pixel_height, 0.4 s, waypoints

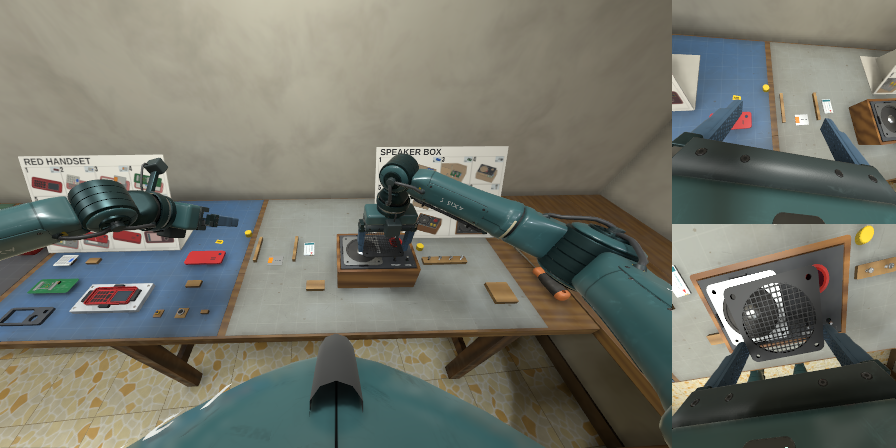R 120 433 381, -1 100 -2, 100 1 4, 103. L -297 353 397, 19 71 67, 97 -2 -25, 110. Base. Head 0 43. Camera 570, 0 68 73, 100 0 0

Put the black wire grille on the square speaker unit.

R362248113500506500490 L210217217500500500500 B500500500
